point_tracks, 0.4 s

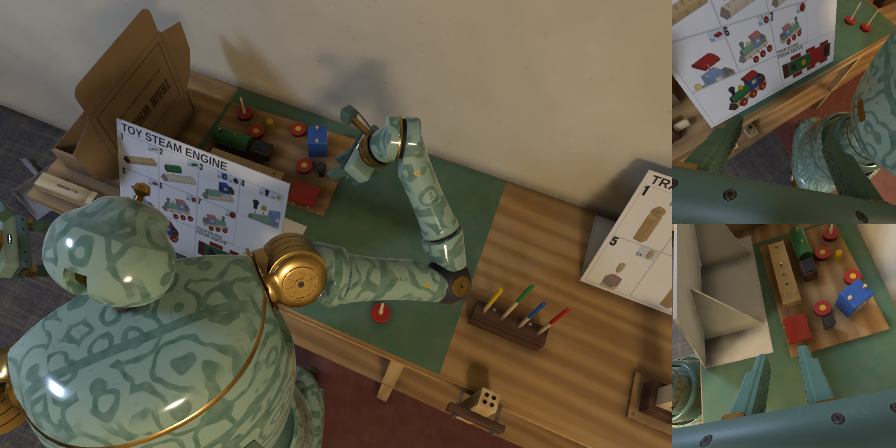R 4 -120 1066, -53 14 83, 43 -80 41, 30. L -534 51 1008, 68 10 73, 34 84 -43, 84. Base. Camera 1131, -1 -46 -89
0: (370.6, 150.7, 0.966)
1: (331.5, 174.8, 1.055)
2: (341.8, 156.7, 1.076)
10: (-4.1, 244.3, 0.921)
11: (69.1, 271.7, 0.986)
12: (63.4, 226.8, 1.031)
base: (0.000, 0.000, 0.000)

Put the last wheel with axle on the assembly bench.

0: (340.3, 124.3, 1.022)
1: (305.2, 145.9, 1.114)
2: (317.1, 129.9, 1.133)
10: (-4.1, 244.5, 0.921)
11: (69.1, 271.9, 0.986)
12: (63.4, 226.9, 1.031)
